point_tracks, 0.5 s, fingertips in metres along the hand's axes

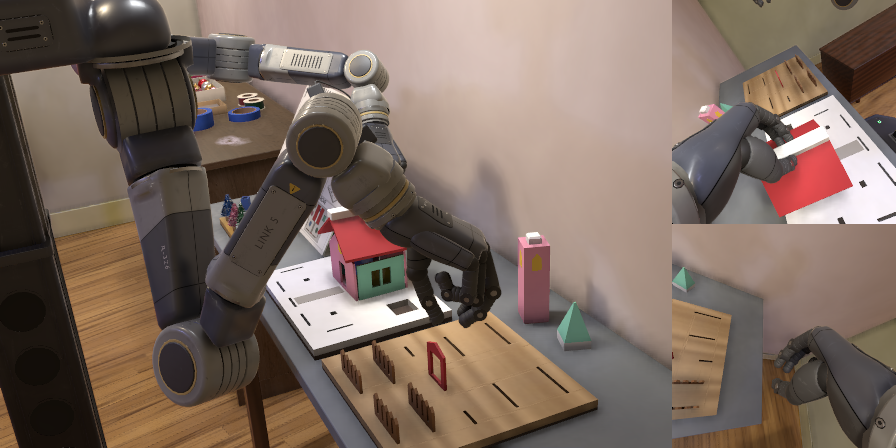R 122 93 820, 9 92 39, 99 -5 -11, 14, tips 15 32 124, 24 61 125, 6 62 125, -10 41 66, -22 39 60. L 47 -32 1320, -17 94 29, -37 -33 87, 16, tips 16 -31 124, 24 -62 125, 7 -62 126, -10 -43 56, -22 -42 51. Base. Camera 635, -9 -92 -39
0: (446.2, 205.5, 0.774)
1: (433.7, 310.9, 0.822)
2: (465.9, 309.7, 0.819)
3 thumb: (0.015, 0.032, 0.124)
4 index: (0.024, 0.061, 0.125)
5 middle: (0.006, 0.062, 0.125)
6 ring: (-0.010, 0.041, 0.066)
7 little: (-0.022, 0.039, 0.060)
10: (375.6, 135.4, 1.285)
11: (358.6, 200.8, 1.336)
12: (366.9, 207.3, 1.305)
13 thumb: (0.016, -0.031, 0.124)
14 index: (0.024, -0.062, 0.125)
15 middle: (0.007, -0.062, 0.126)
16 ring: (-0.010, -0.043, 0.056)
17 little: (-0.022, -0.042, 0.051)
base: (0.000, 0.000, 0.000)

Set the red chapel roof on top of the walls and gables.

0: (446.2, 205.4, 0.774)
1: (433.6, 310.8, 0.822)
2: (466.0, 309.6, 0.819)
3 thumb: (0.015, 0.033, 0.125)
5 middle: (0.006, 0.061, 0.125)
6 ring: (-0.010, 0.041, 0.065)
7 little: (-0.021, 0.039, 0.060)
10: (373.7, 136.9, 1.285)
11: (360.9, 204.0, 1.330)
12: (365.9, 207.7, 1.311)
13 thumb: (0.017, -0.040, 0.121)
14 index: (0.023, -0.057, 0.123)
15 middle: (0.007, -0.058, 0.124)
16 ring: (-0.010, -0.043, 0.055)
17 little: (-0.021, -0.042, 0.051)
